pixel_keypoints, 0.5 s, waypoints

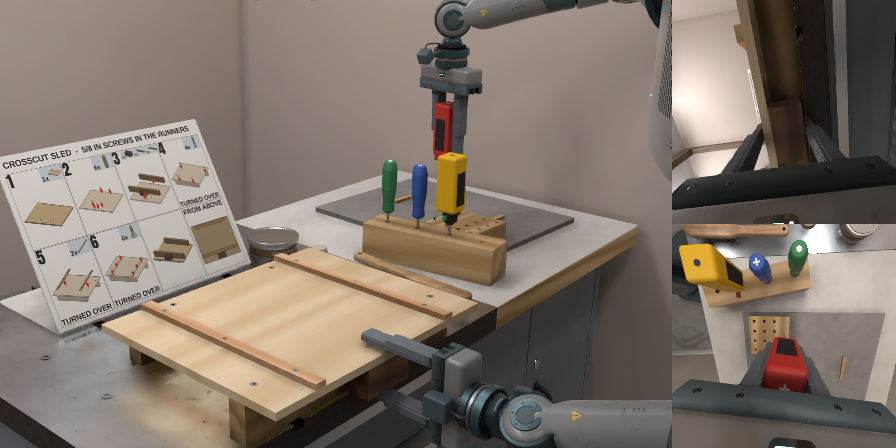R 227 -154 1777, 1 94 33, -62 -26 75, 42. L 51 195 1231, -73 -22 64, -1 95 32, 70. Base. Camera 624, 1 -95 -32

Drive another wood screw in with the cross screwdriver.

R612309502617400503604392501 L604749500534747500536661500
